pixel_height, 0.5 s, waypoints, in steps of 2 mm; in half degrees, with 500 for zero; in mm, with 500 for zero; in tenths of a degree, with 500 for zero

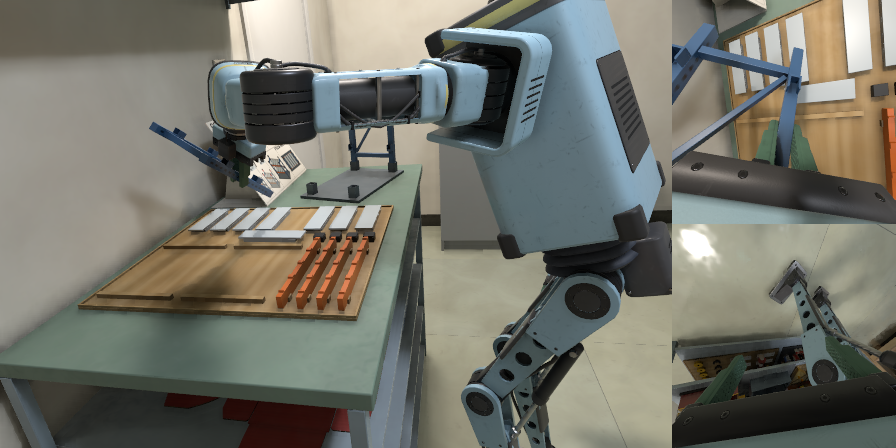R 594 817 1209, -46 83 -32, 23 -23 -95, 110. L -243 242 976, -24 90 37, 76 41 -51, 18. Base. Camera 1271, -4 36 93, 99 10 0

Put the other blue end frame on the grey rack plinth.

R552309227500500499500 L243172519495503505482 B500500500
